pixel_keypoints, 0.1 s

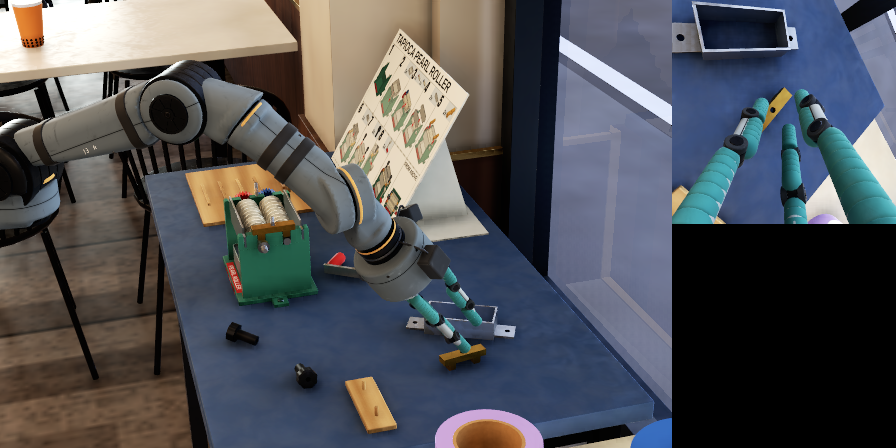R 174 149 1575, 56 61 56, 72 -69 4, 36. Base. Camera 880, -4 -90 -43

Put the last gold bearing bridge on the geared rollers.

R579592504 B500500500
